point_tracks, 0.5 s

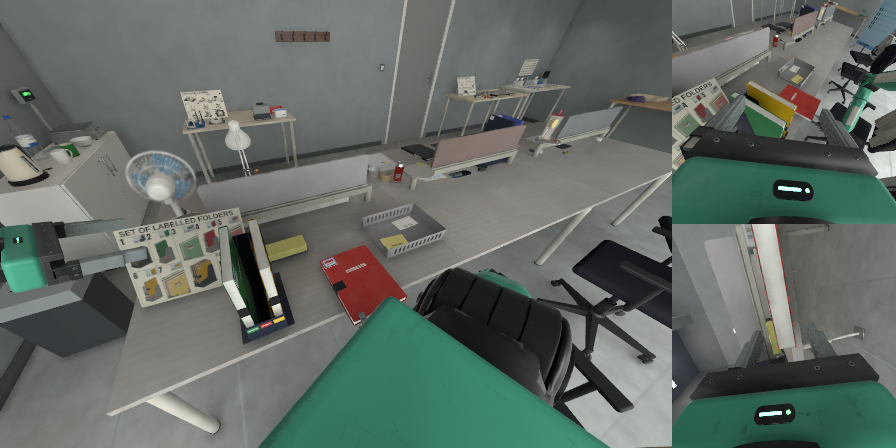R 93 349 791, -24 -47 85, 7 86 50, 64. L -368 25 393, 60 -18 78, 77 40 -50, 110. Base. Camera 791, 0 -77 -64
0: (374.7, 354.9, 0.689)
1: (361.3, 314.0, 0.770)
2: (361.6, 329.3, 0.812)
10: (5.3, 257.5, 0.299)
11: (137.0, 254.5, 0.360)
12: (114.8, 222.5, 0.425)
base: (0.000, 0.000, 0.000)

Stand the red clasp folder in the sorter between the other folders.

0: (370.4, 343.3, 0.718)
1: (357.9, 305.0, 0.798)
2: (358.3, 320.1, 0.841)
10: (5.2, 257.8, 0.299)
11: (137.0, 254.6, 0.360)
12: (114.8, 222.5, 0.425)
